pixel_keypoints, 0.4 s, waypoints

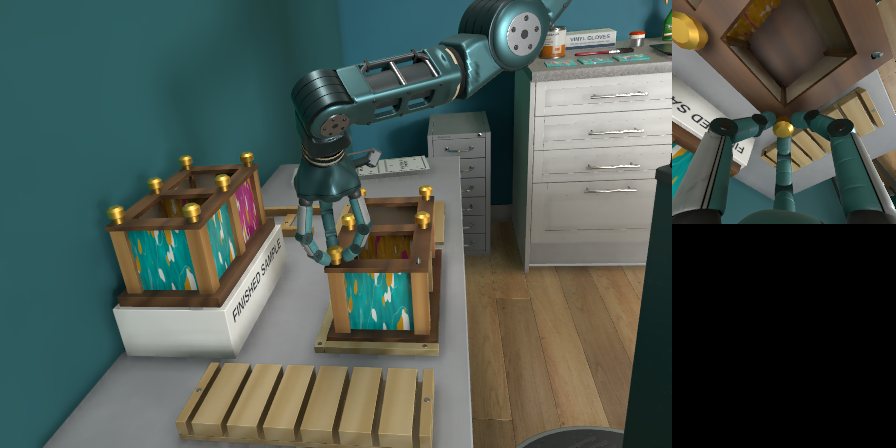R -1 40 824, 11 91 40, 16 38 -91, 22, tips 0 -20 152, 16 9 151, -17 10 152. Base. Camera 525, -11 -91 -40

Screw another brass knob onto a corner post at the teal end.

R488425499488532499507545502t500498500i503502499m497501500 B500500500
